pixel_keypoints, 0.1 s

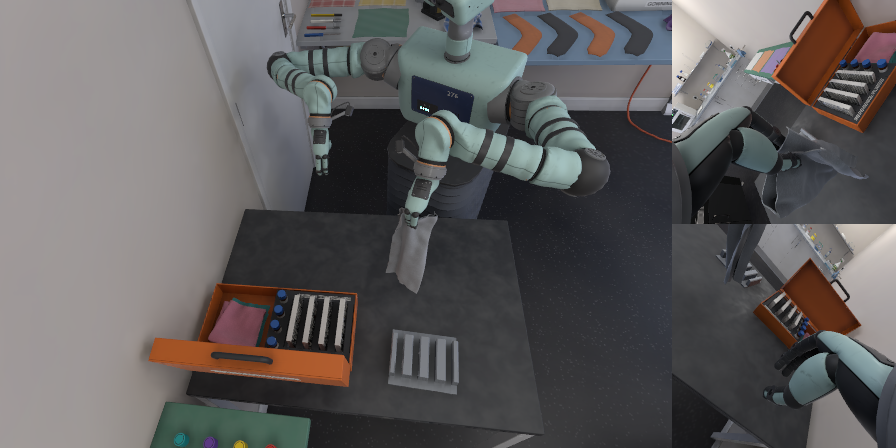R -31 -163 1102, 8 59 81, -15 81 -57, 24, tips 13 21 105, 18 57 105, 4 58 105. L 170 -5 859, 8 59 80, 36 -77 53, 0, tips 13 -30 106, 18 -41 105, 5 -40 106. Base. Camera 1010, -8 -59 -80

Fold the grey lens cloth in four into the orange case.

R484366500490405502487424497t500500500i500500500m500501500 L580443500576491500573502500t502475490i498514494m499509495 B522481448
